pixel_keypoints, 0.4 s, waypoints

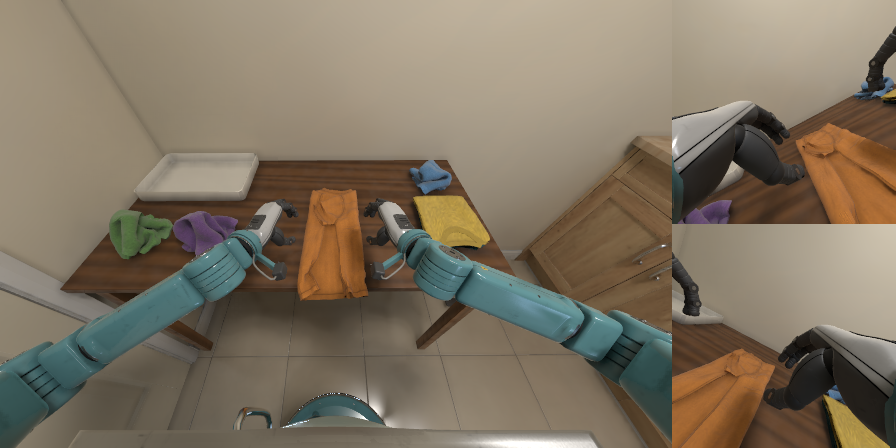R 83 5 545, -35 18 92, 0 -98 20, 46, tips 15 16 124, 21 78 125, 4 78 125. L -107 6 545, 34 18 92, 0 98 -19, 47, tips 15 -16 124, 21 -78 125, 4 -78 126. Base. Head 0 49. Camera 1354, 0 -66 -75

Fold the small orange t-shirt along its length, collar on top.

R563486502t500500500i500500500m500500500 L423486502455524500456480503t500500500i500499500m500501500 B409502501 E501500
